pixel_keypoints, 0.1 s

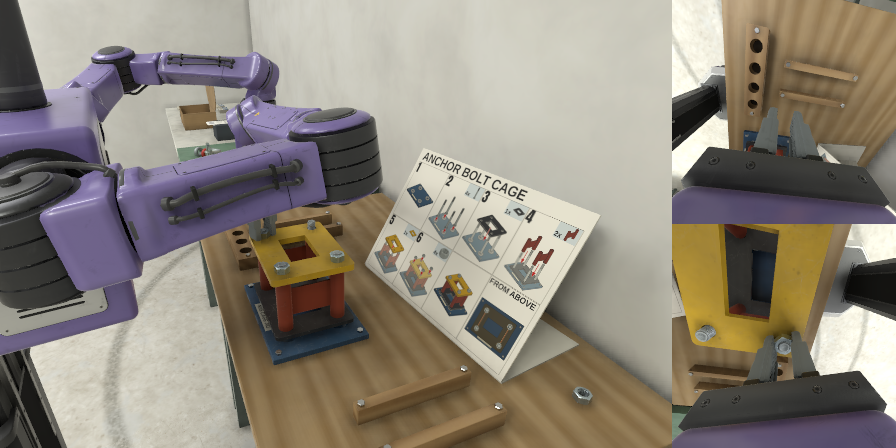R -143 13 853, 1 90 43, -75 29 -60, 23. L -169 -142 1059, 1 90 43, 93 -17 33, 20. Base. Camera 538, -1 -90 -43

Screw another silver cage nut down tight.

R421421500438501506414515495 L425336500 B500500500
